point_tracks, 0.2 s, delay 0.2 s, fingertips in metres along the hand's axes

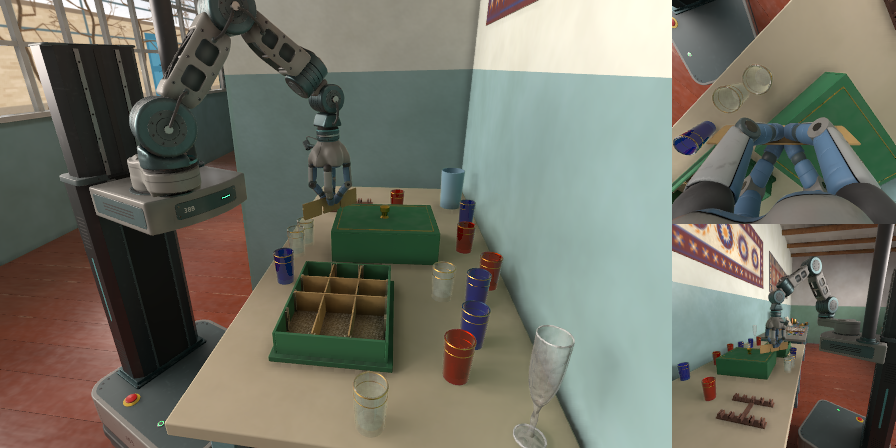R -13 -71 1028, 4 92 39, 100 -1 -9, 4, tips 0 -11 157, 12 0 157, 0 12 157, -11 0 157. Base. Camera 481, -2 -92 -39
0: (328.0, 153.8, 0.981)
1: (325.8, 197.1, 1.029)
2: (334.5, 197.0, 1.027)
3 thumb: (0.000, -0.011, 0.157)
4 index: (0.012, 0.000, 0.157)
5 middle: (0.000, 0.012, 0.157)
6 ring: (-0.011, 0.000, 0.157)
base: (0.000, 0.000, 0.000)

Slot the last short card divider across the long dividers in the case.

0: (328.1, 163.4, 0.884)
1: (327.0, 210.5, 0.934)
2: (334.5, 211.2, 0.927)
3 thumb: (0.000, -0.001, 0.151)
4 index: (-0.005, 0.000, 0.147)
5 middle: (0.000, -0.005, 0.147)
6 ring: (0.006, 0.000, 0.146)
